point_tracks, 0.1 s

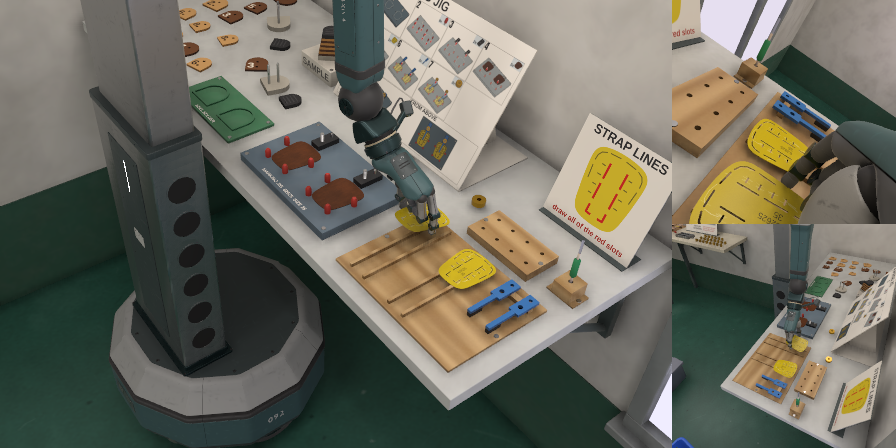R 145 -14 1423, 14 68 72, 55 55 -63, 46, tips 15 4 124, 15 87 125, 6 44 72. Base. Camera 1823, 2 -74 -67
0: (411.9, 165.8, 1.337)
1: (405.6, 205.2, 1.444)
2: (428.3, 225.4, 1.402)
3: (0.015, 0.004, 0.124)
4: (0.015, 0.087, 0.125)
5: (0.006, 0.044, 0.072)
base: (0.000, 0.000, 0.000)

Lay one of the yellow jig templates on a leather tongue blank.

0: (392.5, 150.1, 1.351)
1: (387.3, 190.6, 1.458)
2: (408.4, 209.4, 1.418)
3: (0.015, 0.007, 0.125)
4: (0.015, 0.085, 0.125)
5: (0.006, 0.044, 0.073)
